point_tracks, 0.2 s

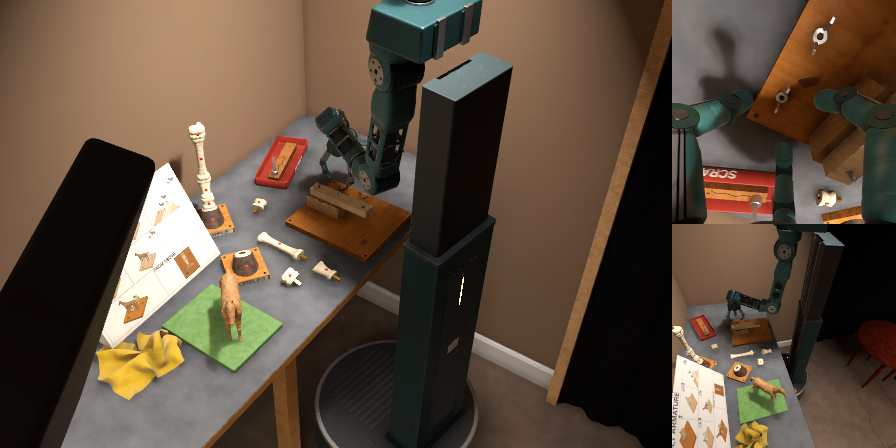R 21 -151 2298, 0 76 65, -58 53 -62, 63, tips 0 -40 152, 34 20 152, -34 20 152. Base. Camera 2252, 0 -76 -65
0: (342.3, 141.5, 2.220)
1: (349.6, 167.4, 2.324)
2: (334.2, 180.6, 2.272)
3: (0.000, -0.040, 0.152)
4: (0.034, 0.020, 0.152)
5: (-0.034, 0.020, 0.152)
base: (0.000, 0.000, 0.000)

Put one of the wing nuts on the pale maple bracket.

0: (342.2, 141.7, 2.220)
1: (349.5, 167.5, 2.324)
2: (334.1, 180.8, 2.272)
3: (0.000, -0.041, 0.152)
4: (0.034, 0.019, 0.152)
5: (-0.035, 0.021, 0.152)
